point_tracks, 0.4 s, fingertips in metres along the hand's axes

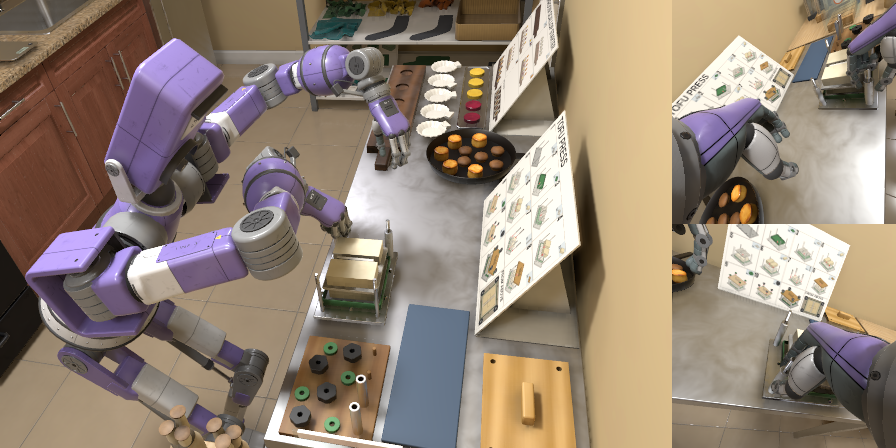R 3 16 1300, 22 60 77, 88 22 -43, 13, tips 16 27 125, 16 65 126, 6 45 65, -10 42 58. L 128 -158 1371, 11 76 64, -52 -51 68, 42, tips 15 -18 125, 23 -76 125, 6 -75 126, -10 -40 66. Base. Camera 936, -10 -75 -65
0: (323.6, 195.8, 1.208)
1: (329.9, 228.5, 1.307)
2: (342.7, 231.8, 1.293)
3 thumb: (0.016, 0.027, 0.125)
4 index: (0.016, 0.065, 0.126)
5 middle: (0.006, 0.045, 0.065)
6 ring: (-0.010, 0.042, 0.058)
10: (386.6, 111.1, 1.294)
11: (381.5, 150.3, 1.393)
12: (396.9, 161.7, 1.350)
13 thumb: (0.015, -0.018, 0.125)
14 index: (0.023, -0.076, 0.125)
15 middle: (0.006, -0.075, 0.126)
16 ring: (-0.010, -0.040, 0.066)
base: (0.000, 0.000, 0.000)

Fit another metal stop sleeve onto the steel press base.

0: (321.8, 182.7, 1.182)
1: (327.5, 216.8, 1.282)
2: (342.2, 220.5, 1.266)
3 thumb: (0.015, 0.023, 0.125)
4 index: (0.015, 0.070, 0.126)
5 middle: (0.006, 0.042, 0.071)
6 ring: (-0.010, 0.040, 0.065)
10: (386.6, 111.1, 1.294)
11: (381.4, 150.3, 1.393)
12: (397.0, 161.8, 1.350)
14 index: (0.023, -0.075, 0.125)
16 ring: (-0.010, -0.040, 0.065)
